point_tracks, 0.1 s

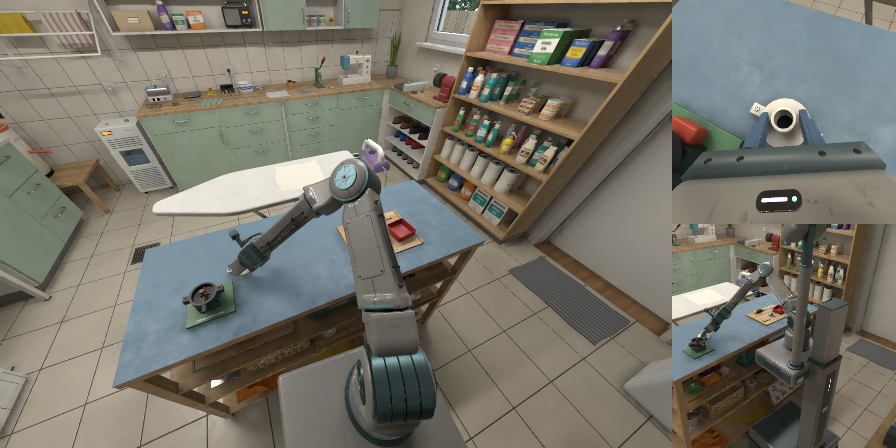R -347 145 828, -52 28 81, 60 -56 57, 42. Base. Head -18 44. Camera 708, 0 -72 -70
0: (247.6, 257.1, 0.731)
1: (233.8, 267.8, 0.810)
2: (248.0, 256.7, 0.846)
base: (0.000, 0.000, 0.000)
head: (-0.308, 0.770)

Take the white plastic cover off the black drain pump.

0: (247.6, 257.2, 0.731)
1: (232.7, 268.8, 0.808)
2: (249.0, 256.0, 0.849)
